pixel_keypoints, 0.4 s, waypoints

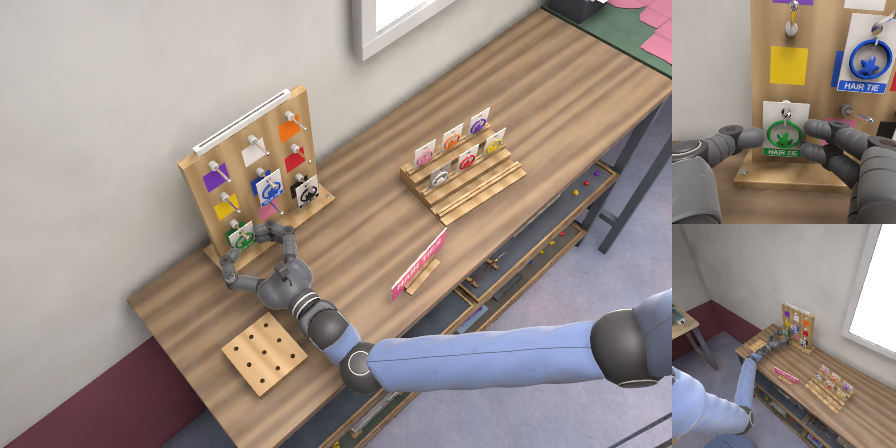R -185 35 1171, -66 -61 44, 75 -57 33, 42, tips 0 -33 158, 15 32 160, -15 31 160. Base. Camera 1069, -5 -55 -83

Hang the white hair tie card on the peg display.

R469617462418568465442543464t500500500i500500500m500500500 B500500500
